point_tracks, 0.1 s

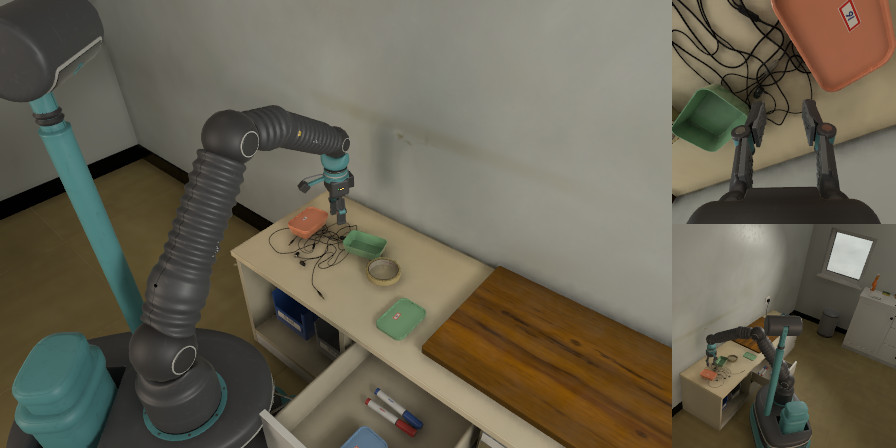R 5 -27 1374, 4 79 61, -36 -56 75, 40. Camera 1282, -4 -79 -61
0: (335.1, 178.1, 1.300)
1: (340.8, 219.5, 1.351)
2: (333.1, 208.0, 1.396)

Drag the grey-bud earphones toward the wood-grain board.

0: (334.7, 178.1, 1.300)
1: (340.6, 219.4, 1.351)
2: (332.6, 208.0, 1.396)
